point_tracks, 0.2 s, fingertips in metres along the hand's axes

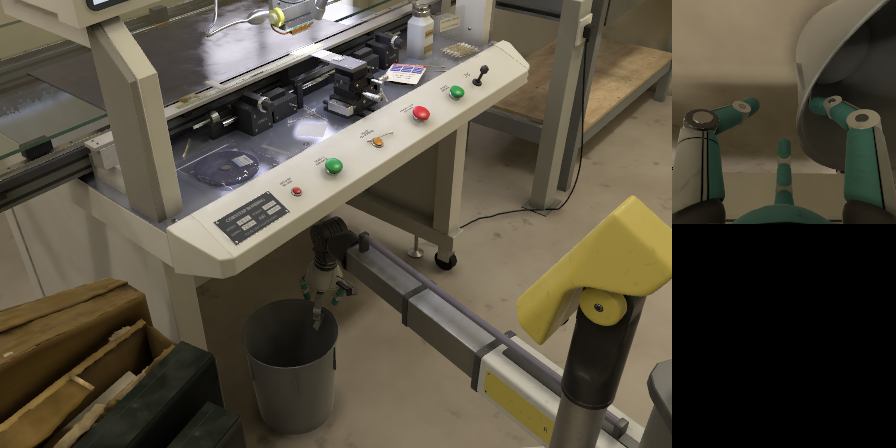R -41 207 1745, -10 74 66, -93 16 -33, 64, tips 0 -40 147, 35 20 146, -34 20 147. Camera 1432, -3 -82 -58
0: (323.4, 270.6, 1.665)
1: (334.2, 299.8, 1.758)
2: (303.7, 306.2, 1.731)
3 thumb: (0.000, -0.040, 0.147)
4 index: (0.035, 0.020, 0.146)
5 middle: (-0.034, 0.020, 0.147)

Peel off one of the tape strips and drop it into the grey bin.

0: (324.3, 270.0, 1.667)
1: (335.2, 299.2, 1.760)
2: (304.5, 305.5, 1.733)
4 index: (0.035, 0.020, 0.147)
